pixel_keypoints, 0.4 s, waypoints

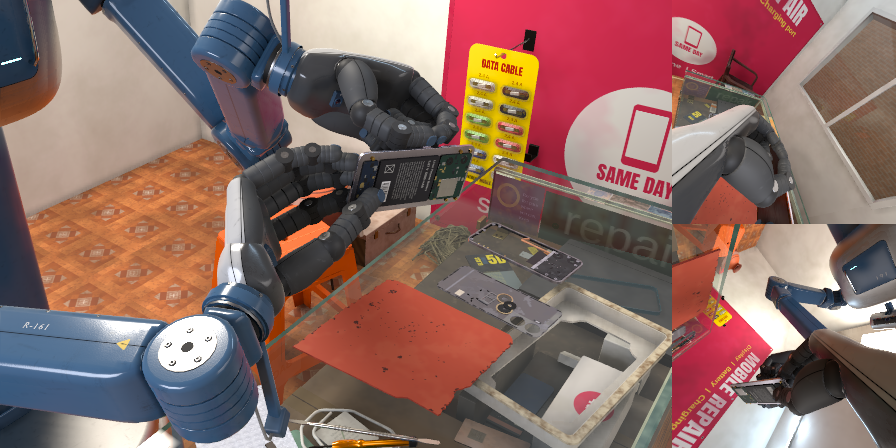R 25 -30 761, 81 -49 32, -54 -44 71, 1, tips 21 54 177, 30 76 177, 6 76 178, -18 75 173, -39 75 155. L 113 -87 777, 54 66 -52, -77 13 -62, 0, tips 24 -57 154, 26 -75 156, 9 -63 97, -14 -59 86, -31 -57 78. Camera 603, 1 -85 -53

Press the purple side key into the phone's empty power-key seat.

R429540500526461502518452498t499525490i499483492m500494497r501497499l500501500 L538298503592388502606386505t500498499i500502499m500500501r500500500l501500500
